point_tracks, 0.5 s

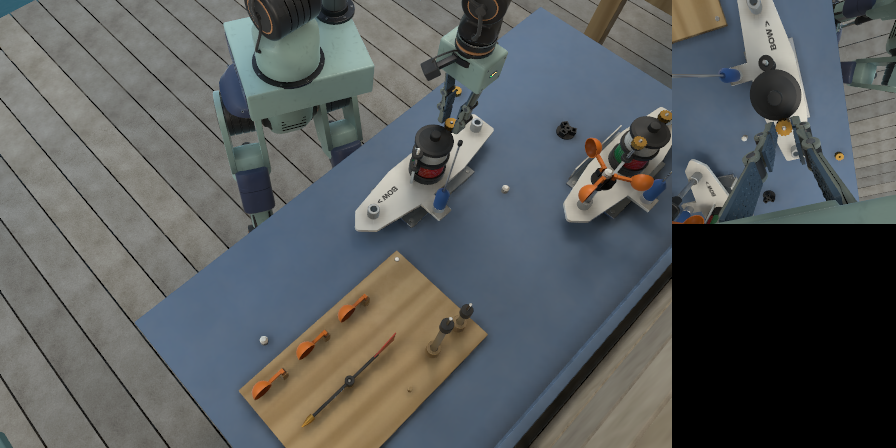R 220 -201 1041, 0 47 88, -68 -64 34, 23. Base. Camera 1004, 0 -47 -88
0: (465.4, 71.1, 0.935)
1: (460.8, 123.2, 1.034)
2: (443.3, 109.9, 1.048)
base: (0.000, 0.000, 0.000)

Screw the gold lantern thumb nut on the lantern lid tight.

0: (466.2, 70.2, 0.935)
1: (467.3, 121.3, 1.034)
2: (438.2, 110.3, 1.047)
